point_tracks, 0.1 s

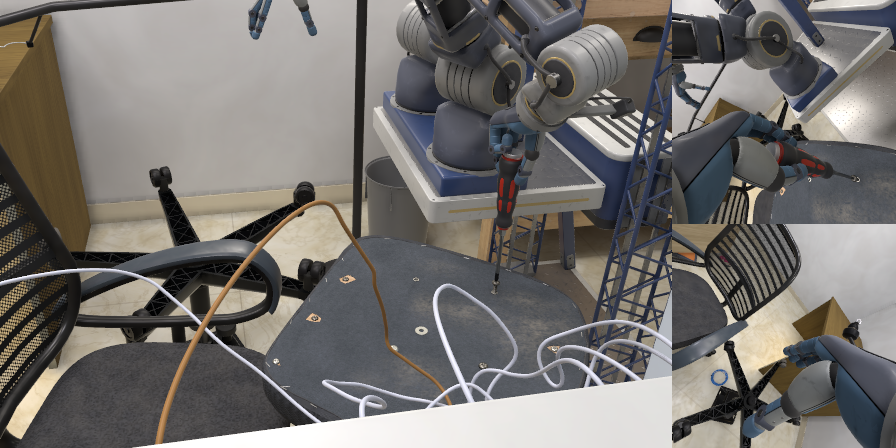R -91 -337 1220, 0 86 51, -98 9 -16, 81, tips 13 -10 103, 18 89 104, 3 90 105, -11 90 102. L 242 -74 953, -3 84 55, 32 53 -79, 21, tips 13 -21 104, 20 -53 105, 6 -55 105, -8 -36 47. Camera 1289, 1 -86 -51
0: (280.5, -41.5, 1.159)
1: (311.4, 29.3, 1.228)
2: (254.3, 31.9, 1.213)
3: (0.013, -0.010, 0.103)
4: (0.018, 0.089, 0.104)
5: (0.003, 0.090, 0.105)
6: (-0.011, 0.090, 0.102)
10: (527.6, 86.2, 0.888)
11: (519.8, 176.1, 0.937)
12: (504.4, 162.2, 0.969)
13: (0.013, -0.021, 0.104)
14: (0.020, -0.053, 0.105)
15: (0.006, -0.055, 0.105)
16: (-0.008, -0.036, 0.047)

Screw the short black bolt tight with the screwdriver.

0: (280.7, -41.7, 1.159)
1: (311.4, 29.2, 1.228)
2: (254.3, 31.7, 1.213)
10: (526.6, 87.1, 0.886)
11: (514.4, 174.4, 0.942)
12: (512.4, 165.5, 0.963)
13: (0.013, -0.043, 0.097)
14: (0.019, -0.049, 0.104)
15: (0.005, -0.039, 0.098)
